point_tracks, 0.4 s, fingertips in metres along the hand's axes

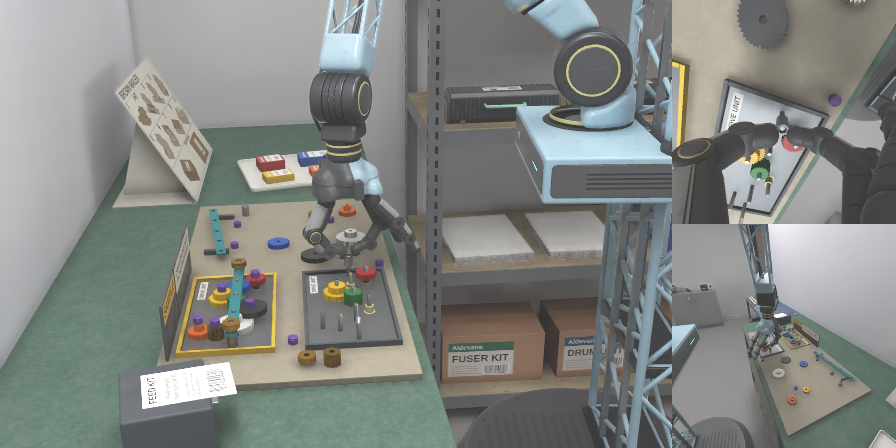R 24 52 1427, 6 93 37, 93 -18 31, 7, tips 0 -18 158, 30 109 168, 0 13 161, -30 110 168. Base. Camera 639, -3 -93 -37
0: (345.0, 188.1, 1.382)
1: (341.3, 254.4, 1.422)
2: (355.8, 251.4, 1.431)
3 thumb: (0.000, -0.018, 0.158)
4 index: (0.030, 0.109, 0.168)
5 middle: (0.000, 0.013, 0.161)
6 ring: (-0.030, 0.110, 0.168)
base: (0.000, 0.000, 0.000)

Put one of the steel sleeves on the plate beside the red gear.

0: (346.0, 198.5, 1.389)
1: (344.0, 263.8, 1.430)
2: (354.6, 261.6, 1.437)
3 thumb: (0.000, -0.015, 0.157)
5 middle: (0.000, 0.009, 0.159)
